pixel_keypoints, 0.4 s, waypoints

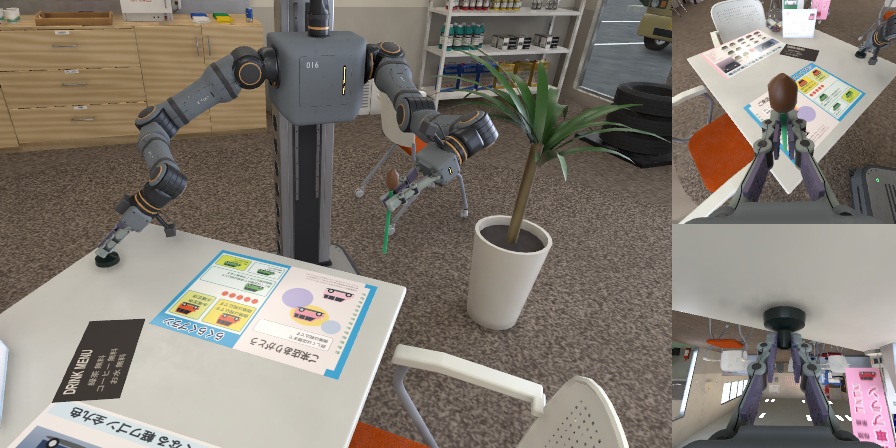R -548 54 1121, -72 66 19, 24 50 -83, 17. L 111 -48 938, -78 62 -11, -48 -47 74, 6. Camera 688, 4 -86 -51

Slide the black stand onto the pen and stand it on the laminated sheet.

R307455481274506470274513482 L600408501552459498558466503
